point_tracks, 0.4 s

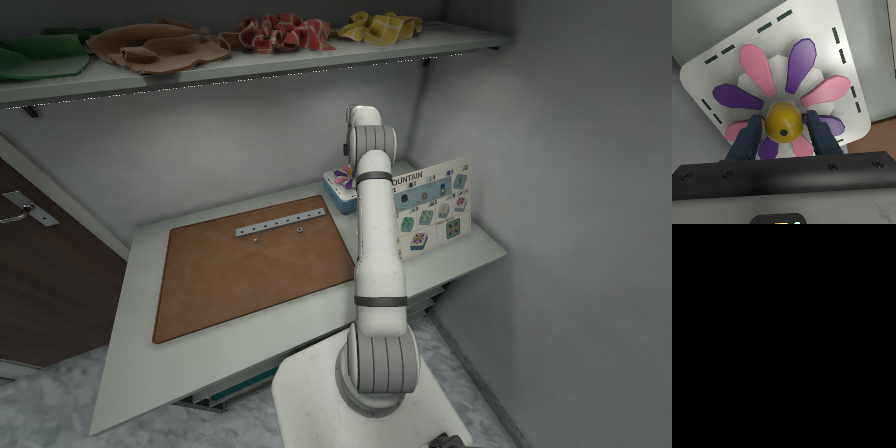R 74 -226 969, 0 68 74, 9 73 -67, 51. Base. Camera 707, 0 -67 -74
0: (354.4, 142.4, 0.881)
1: (351.4, 164.3, 0.993)
2: (353.8, 174.0, 0.945)
base: (0.000, 0.000, 0.000)

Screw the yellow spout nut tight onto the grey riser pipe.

0: (354.3, 142.4, 0.880)
1: (345.1, 166.8, 0.980)
2: (360.3, 171.4, 0.957)
